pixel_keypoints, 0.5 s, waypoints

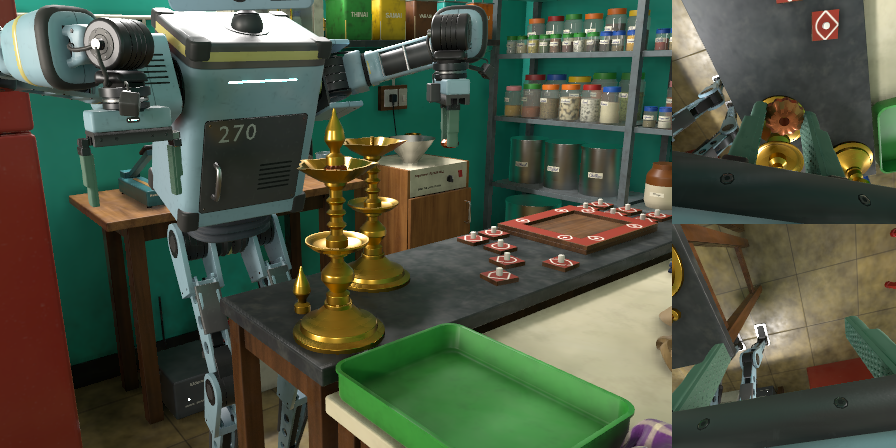R -294 -47 891, 3 96 26, -82 17 -55, 110. L 231 -172 1233, 3 96 27, 9 26 -96, 33. Base. Camera 449, -2 -96 -26

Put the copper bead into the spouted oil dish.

R292328500 L554249463553343476555342451 B500500500
